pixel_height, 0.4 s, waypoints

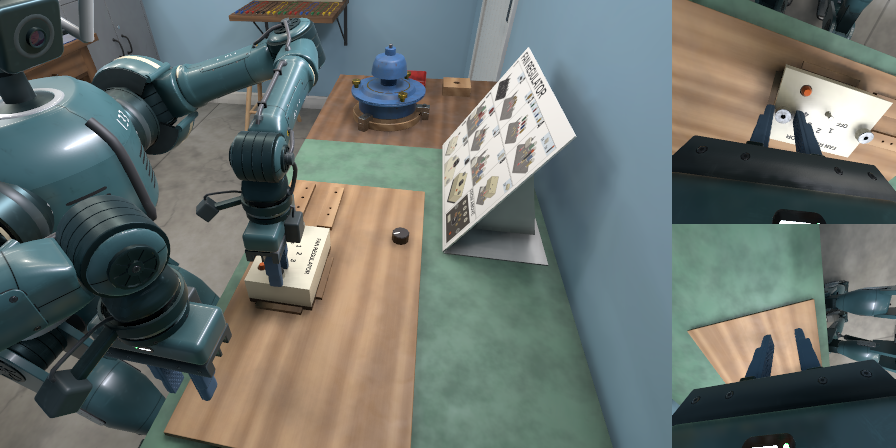R -170 407 215, 0 100 0, -98 0 22, 30. L -105 465 433, -1 100 -1, 13 1 99, 28. Base. Camera 548, -2 65 76, 100 3 0

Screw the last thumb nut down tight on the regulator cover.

R189382142 L278270083501392502500 B500500500
